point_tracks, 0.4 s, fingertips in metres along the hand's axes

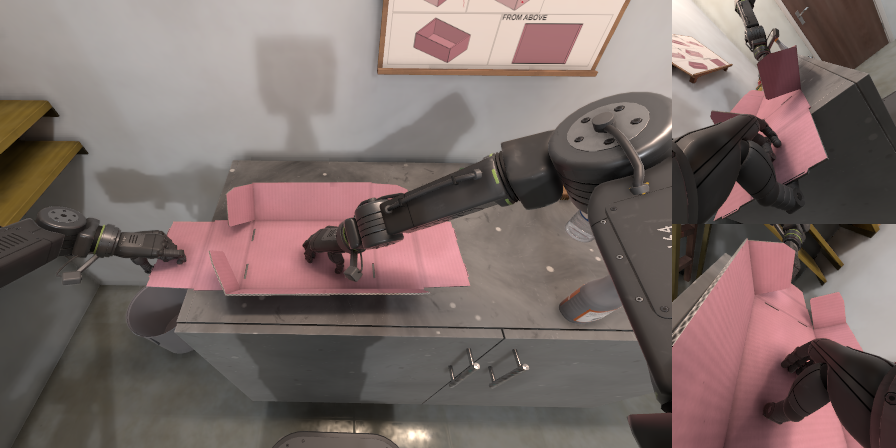R -22 86 660, 0 63 78, -89 -36 29, 53, tips 12 11 105, 17 76 106, 4 77 105, -10 81 102, -23 81 89. L -359 94 677, 25 57 78, -95 30 9, 25, tips 14 -14 90, 13 -65 91, 5 -37 62, -8 -34 56, -18 -33 50. Base. Head 2 51. Camera 1383, 0 -63 -78
0: (322.9, 228.9, 0.567)
1: (340.0, 270.3, 0.649)
2: (310.1, 256.8, 0.670)
3 thumb: (0.012, 0.011, 0.105)
4 index: (0.017, 0.076, 0.106)
5 middle: (0.004, 0.077, 0.105)
6 ring: (-0.010, 0.081, 0.102)
7 little: (-0.023, 0.081, 0.089)
10: (128.5, 236.6, 0.583)
11: (161.8, 268.9, 0.679)
12: (180.2, 263.0, 0.675)
13 thumb: (0.014, -0.014, 0.090)
14 index: (0.013, -0.065, 0.091)
15 middle: (0.005, -0.037, 0.062)
16 ring: (-0.008, -0.034, 0.056)
17 little: (-0.018, -0.033, 0.050)
base: (0.000, 0.000, 0.000)
head: (0.027, 0.894)

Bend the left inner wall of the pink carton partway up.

0: (324.2, 234.1, 0.579)
1: (344.5, 275.8, 0.658)
2: (308.8, 259.8, 0.685)
3 thumb: (0.012, 0.000, 0.105)
4 index: (0.017, 0.080, 0.106)
5 middle: (0.004, 0.080, 0.106)
7 little: (-0.024, 0.081, 0.089)
10: (132.6, 236.0, 0.584)
11: (165.0, 268.4, 0.680)
12: (183.5, 262.7, 0.676)
14 index: (0.012, -0.067, 0.093)
17 little: (-0.018, -0.034, 0.050)
head: (0.028, 0.893)
